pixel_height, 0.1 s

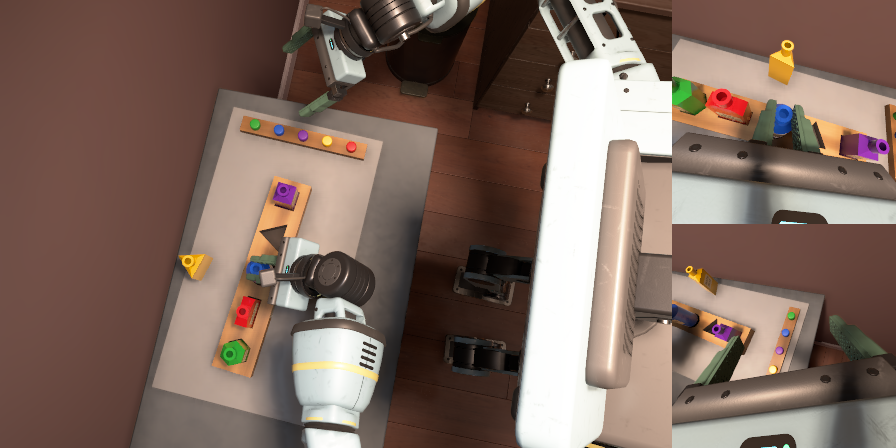R -67 869 405, -69 70 -17, -25 0 97, 110. L -143 944 87, -73 67 14, 19 0 98, 21. Base. Camera 1076, -1 98 17, 100 1 0

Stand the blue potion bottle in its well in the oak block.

R298078207 L256268124500500500480 B500500500
